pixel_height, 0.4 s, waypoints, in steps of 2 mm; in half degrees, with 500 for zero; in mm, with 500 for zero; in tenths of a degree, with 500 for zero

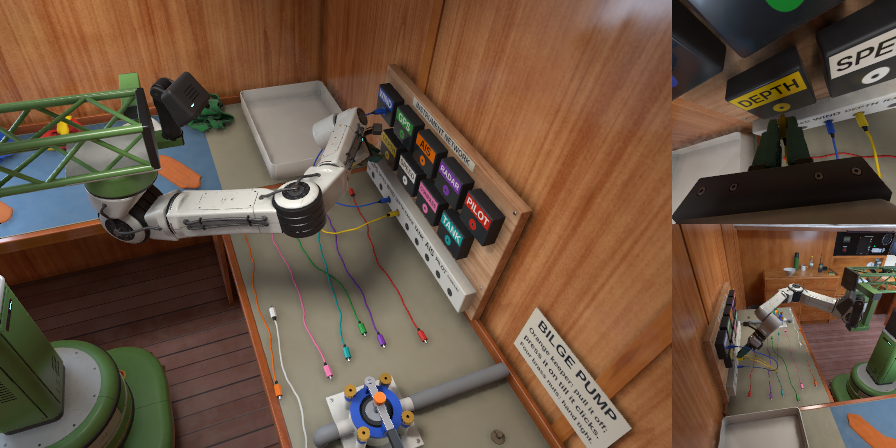R 162 839 1112, 62 64 45, 33 30 -89, 14. Base. Camera 1865, 4 71 70, 100 -5 0

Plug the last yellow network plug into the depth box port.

R377154513500500500486 B500500500
